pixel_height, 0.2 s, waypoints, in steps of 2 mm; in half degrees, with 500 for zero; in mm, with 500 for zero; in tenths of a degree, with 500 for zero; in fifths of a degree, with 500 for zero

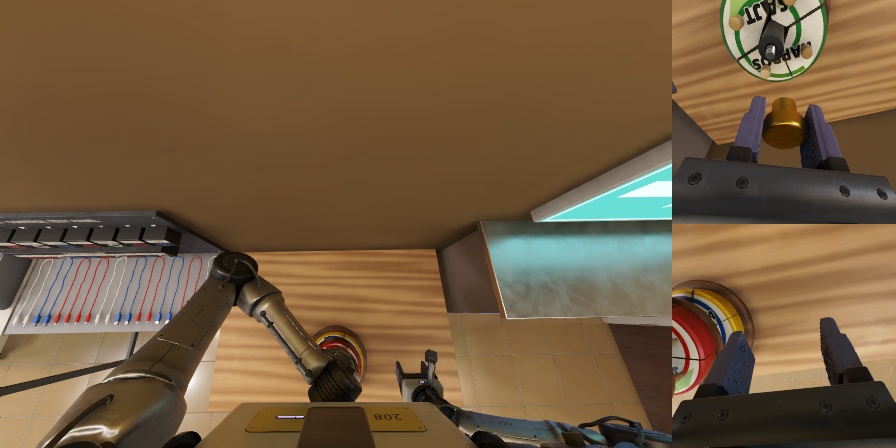R 220 768 -161, 0 92 38, 100 0 0, 64. L -1 654 -130, 1 100 1, -89 0 45, 35. Base. Head 0 69. Camera 1878, 0 93 36, 100 0 0

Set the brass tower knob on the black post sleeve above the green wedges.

R410369555 L335381610499503501465 B500500500 E499500
